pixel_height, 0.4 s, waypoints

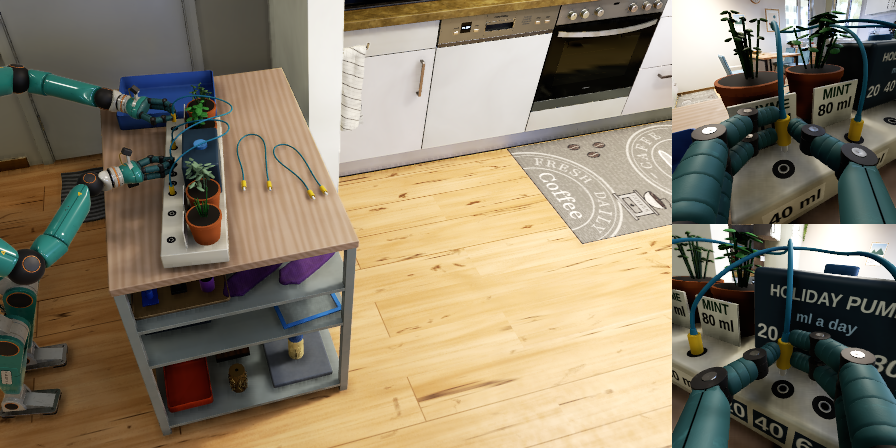R -479 1189 1474, 83 7 55, 55 -14 -82, 6, tips 0 -11 144, 12 12 146, -12 12 146. L -517 1184 1708, 96 8 -27, -28 10 -96, 6, tips 0 11 144, 12 -12 146, -12 -12 146. Base. Camera 1293, 2 70 71, 100 -2 0

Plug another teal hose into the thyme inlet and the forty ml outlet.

R167163096499500499494t500520490i500483493m500482492 L169116099500500499494t500480489i500516493m500517492 B500500500
